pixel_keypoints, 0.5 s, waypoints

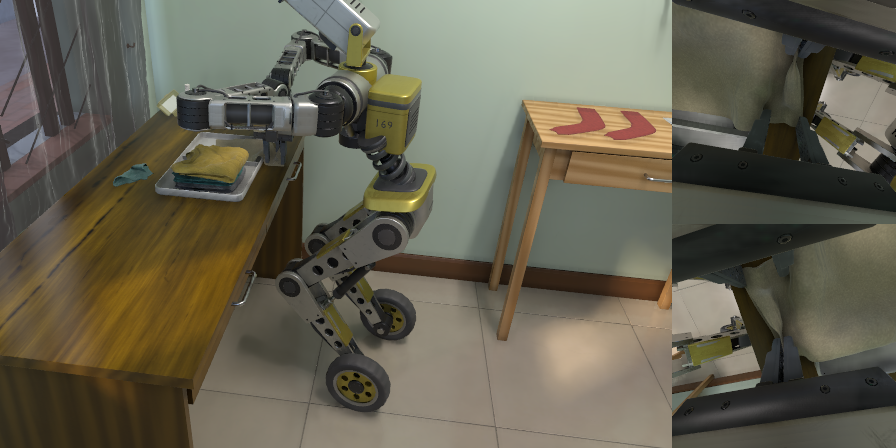R -170 -230 1766, -5 91 41, -99 -10 9, 3. L -176 -189 1688, -4 81 59, 99 11 -9, 35. Base. Camera 1484, 5 -86 -51

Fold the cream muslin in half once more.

R444330501446387501442387501 L438348502448405502430402502 B500500500
